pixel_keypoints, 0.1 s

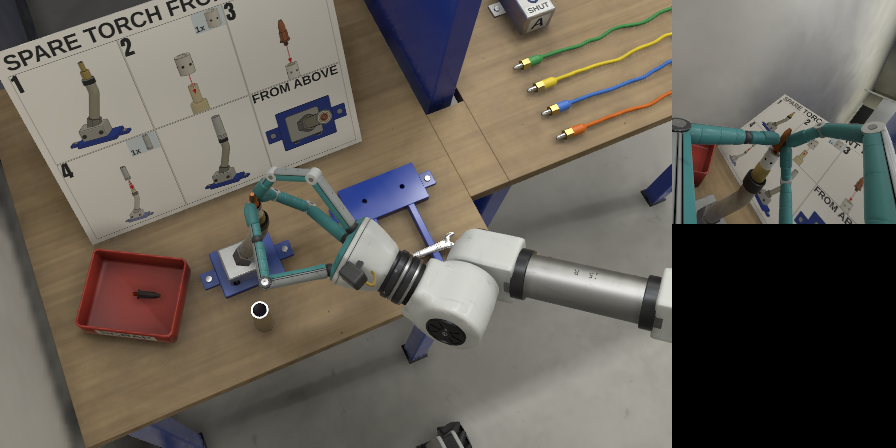R -118 -42 845, -88 -47 5, 47 -84 26, 7, tips 0 -12 166, 7 6 166, -6 6 166. Camera 980, 1 -37 -93

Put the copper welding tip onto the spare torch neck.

R487522496395452500405431497t500504499i498497498m500497499
